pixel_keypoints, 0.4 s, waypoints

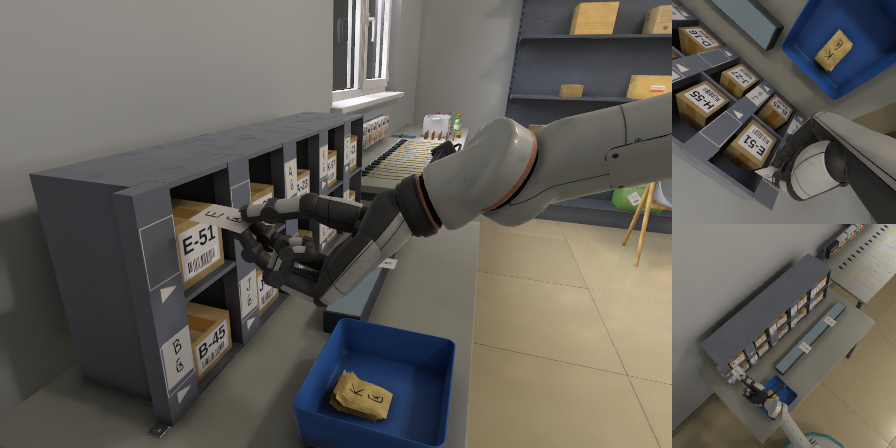R -101 2 503, -96 -24 17, -15 90 42, 0, tips 21 54 177, 33 73 178, 9 77 178, -14 57 91, -30 56 82. Base. Camera 485, 1 -93 -36

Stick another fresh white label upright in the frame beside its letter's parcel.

R491548413392491410391509408t500500500i500500501m500500500r500500501l501500500
